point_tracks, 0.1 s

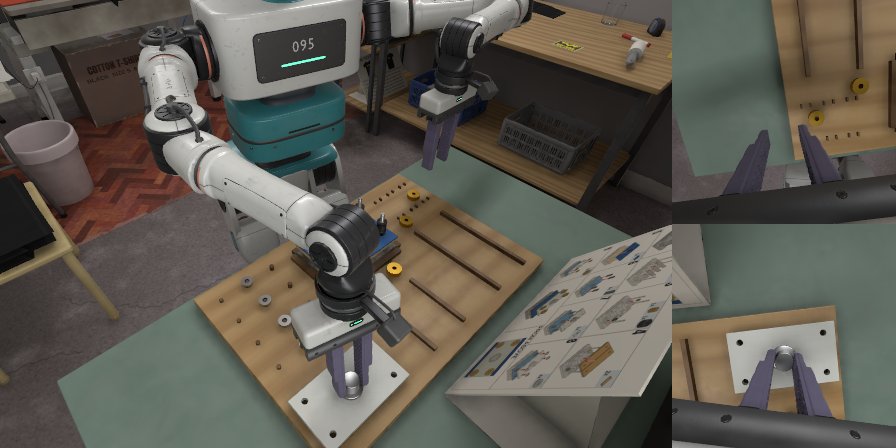R 21 224 579, 5 80 60, -89 31 -34, 25. L 221 -145 902, -1 72 69, -74 46 -50, 42. Base. Camera 619, 1 -72 -69
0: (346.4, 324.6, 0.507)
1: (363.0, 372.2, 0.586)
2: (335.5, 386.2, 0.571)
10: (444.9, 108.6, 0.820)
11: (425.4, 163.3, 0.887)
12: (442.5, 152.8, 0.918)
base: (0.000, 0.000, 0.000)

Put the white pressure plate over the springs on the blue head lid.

0: (346.4, 319.0, 0.500)
1: (355.9, 371.7, 0.575)
2: (343.3, 378.1, 0.568)
